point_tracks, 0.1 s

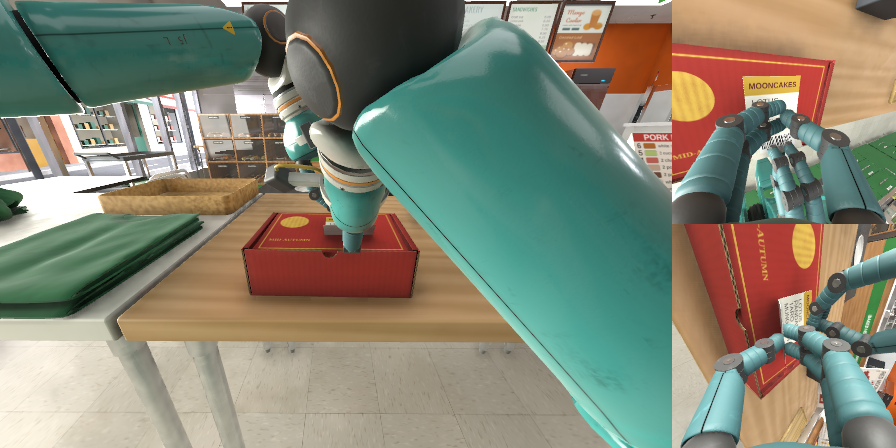R 21 0 318, 2 34 94, 2 -94 34, 0, tips 0 -7 145, 12 5 146, -12 6 146. L 15 -37 374, 43 82 39, 90 -40 -16, 0, tips 0 4 145, 12 -6 146, -12 -4 146. Base. Head 0 22. Camera 228, 0 -93 -38
0: (354.2, 178.8, 0.206)
1: (349.5, 229.8, 0.315)
2: (349.5, 216.6, 0.322)
3: (0.000, -0.007, 0.145)
4: (0.012, 0.005, 0.146)
5: (-0.012, 0.006, 0.146)
10: (310.0, 130.9, 0.328)
11: (349.2, 198.6, 0.372)
12: (338.3, 203.5, 0.376)
13: (0.000, 0.004, 0.145)
14: (0.012, -0.006, 0.146)
15: (-0.012, -0.004, 0.146)
base: (0.000, 0.000, 0.000)
head: (0.001, 0.385)

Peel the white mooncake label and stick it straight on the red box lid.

0: (352.6, 179.9, 0.212)
1: (348.7, 234.3, 0.318)
2: (348.6, 221.4, 0.326)
3: (0.000, 0.005, 0.139)
4: (0.012, -0.004, 0.142)
5: (-0.012, -0.002, 0.142)
10: (311.4, 133.1, 0.328)
11: (350.6, 200.5, 0.372)
12: (339.4, 205.6, 0.375)
13: (0.000, 0.002, 0.144)
14: (0.012, -0.005, 0.145)
15: (-0.012, -0.002, 0.145)
head: (-0.001, 0.385)
